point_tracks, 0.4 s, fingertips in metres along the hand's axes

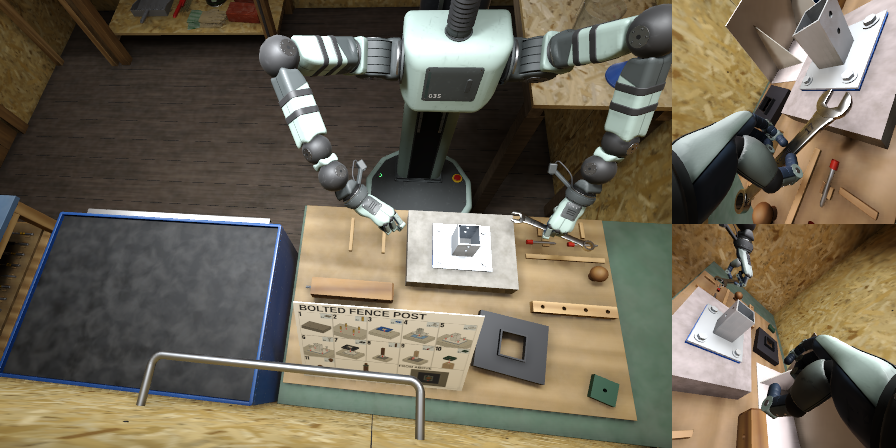R 136 7 972, 36 53 76, 73 34 -59, 20, tips 14 17 90, 14 62 92, 5 36 62, -8 34 56. L 565 15 1026, 8 40 91, 50 -81 31, 7, tips 14 -24 91, 15 -50 92, 5 -37 53, -9 -36 47. Base. Camera 1136, -9 -38 -92
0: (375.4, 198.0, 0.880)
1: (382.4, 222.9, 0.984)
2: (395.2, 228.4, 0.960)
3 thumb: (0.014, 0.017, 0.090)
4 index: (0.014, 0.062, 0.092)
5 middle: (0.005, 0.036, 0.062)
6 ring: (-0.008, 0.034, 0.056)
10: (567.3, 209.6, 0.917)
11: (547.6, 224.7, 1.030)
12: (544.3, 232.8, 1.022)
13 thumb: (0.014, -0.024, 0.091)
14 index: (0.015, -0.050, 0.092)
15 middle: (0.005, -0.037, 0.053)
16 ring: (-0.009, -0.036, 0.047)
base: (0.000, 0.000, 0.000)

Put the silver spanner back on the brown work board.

0: (375.4, 198.0, 0.880)
1: (382.4, 222.9, 0.984)
2: (395.2, 228.3, 0.960)
3 thumb: (0.014, 0.016, 0.090)
4 index: (0.014, 0.062, 0.091)
5 middle: (0.005, 0.037, 0.062)
6 ring: (-0.008, 0.034, 0.055)
10: (580.0, 207.4, 0.969)
11: (558.5, 222.3, 1.083)
12: (558.2, 228.7, 1.076)
13 thumb: (0.015, -0.032, 0.088)
14 index: (0.016, -0.043, 0.088)
16 ring: (-0.008, -0.036, 0.047)
